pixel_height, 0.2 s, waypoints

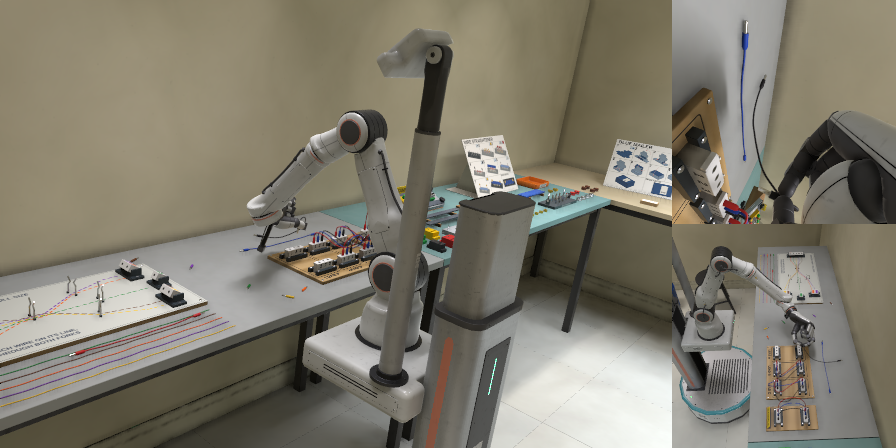R -37 664 2025, 74 36 57, -61 0 79, 0, tips 25 56 155, 26 77 157, 9 64 88, -14 61 80, -31 59 72. Base. Camera 785, 4 31 95, 99 -12 0

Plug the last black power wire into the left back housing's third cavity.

R301230097500501499500t502513493i502488493m500500500r500500500l501499501
